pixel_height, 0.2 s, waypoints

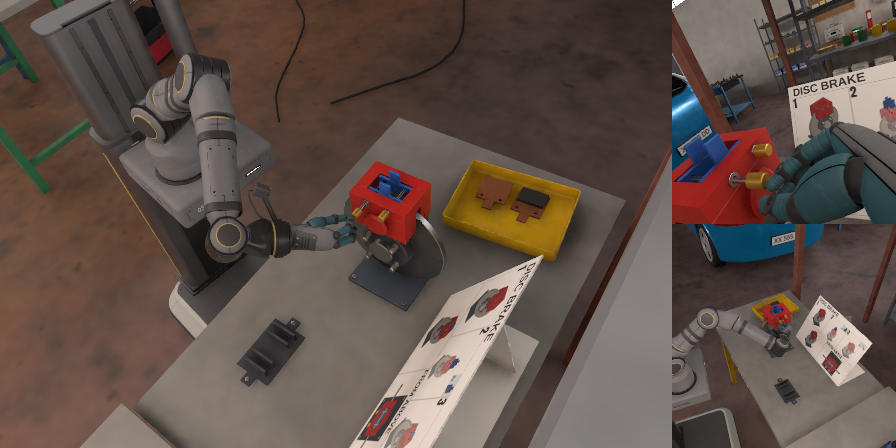R -69 730 598, 54 42 73, 80 0 -59, 4, tips 13 31 105, 17 46 104, 3 48 106. Base. Camera 993, -9 77 63, 99 12 0

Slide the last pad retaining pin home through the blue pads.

R352212263500499500502t500500500i501504502m500500500 B500500500
